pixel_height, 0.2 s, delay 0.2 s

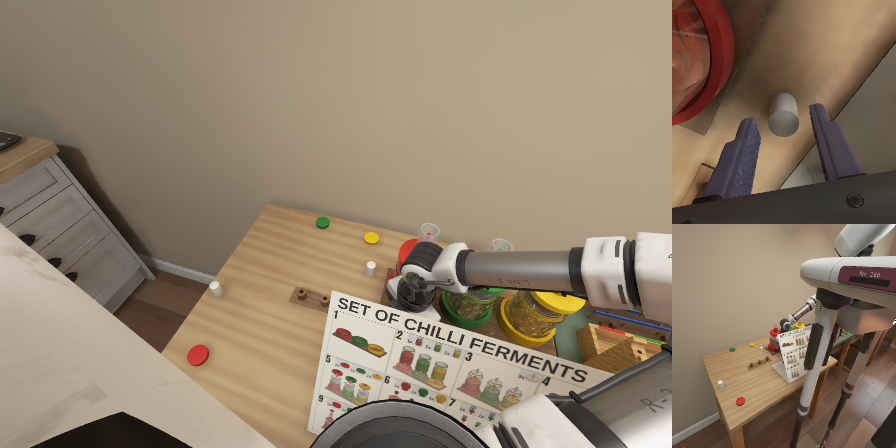R 149 622 282, 1 100 0, 43 0 -90, 40. Base. Camera 669, 0 73 69, 100 0 0

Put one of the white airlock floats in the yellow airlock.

R402325043500500500479 B500500500
